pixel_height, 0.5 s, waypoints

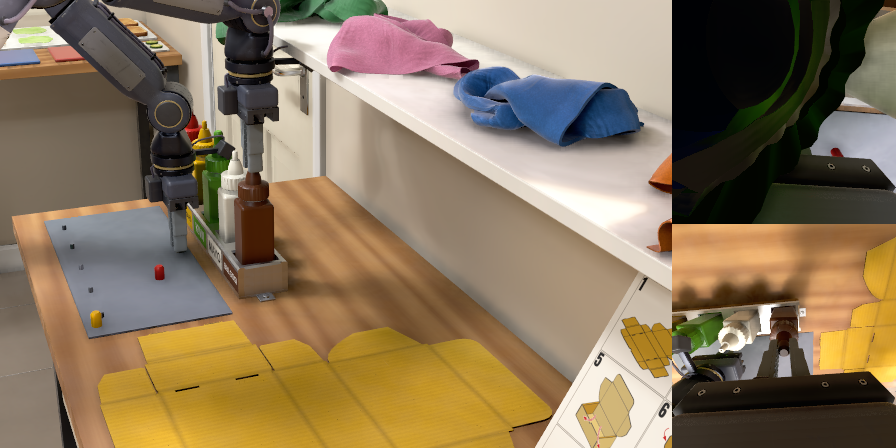R -119 479 1430, 0 100 0, 37 0 -93, 14. L -252 654 1546, 0 100 0, 37 0 -93, 14. Base. Camera 678, 0 37 93, 100 0 0

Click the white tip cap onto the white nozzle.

R252167189500500500514 L178240023500500500486
